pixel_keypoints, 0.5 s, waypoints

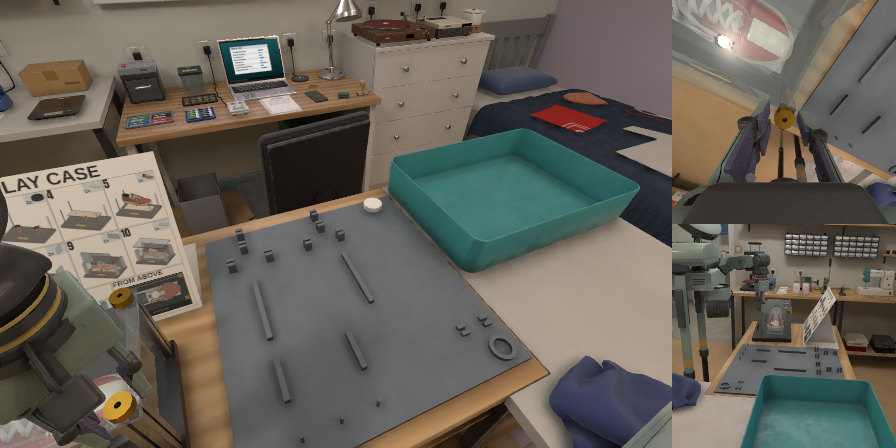R -221 177 314, 0 75 66, 61 -53 60, 35. Base. Head -29 41. Camera 534, 0 -75 -66

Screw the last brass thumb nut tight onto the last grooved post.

R202675498276808491280726507 B500500500
